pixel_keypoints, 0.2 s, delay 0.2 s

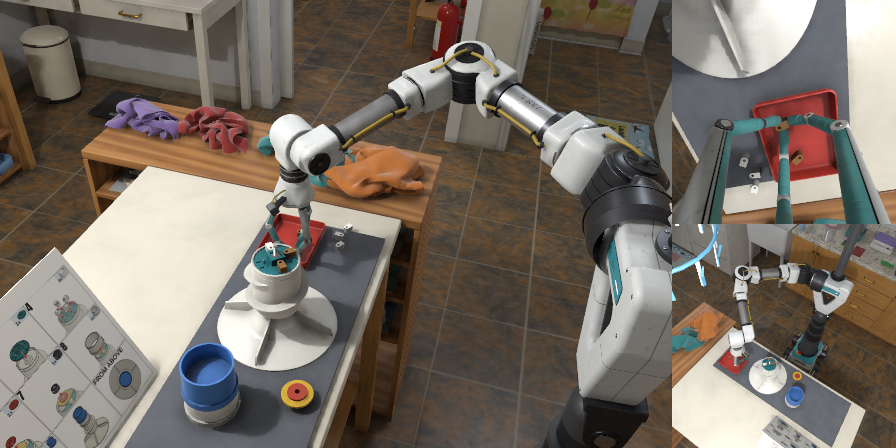R -92 58 1425, -3 77 63, -52 -56 65, 11, tips 0 -12 199, 10 6 198, -11 6 199. Base. Camera 979, 4 -77 -63

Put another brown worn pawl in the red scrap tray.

R458476501461542503456535498t500503499i497498499m504497498
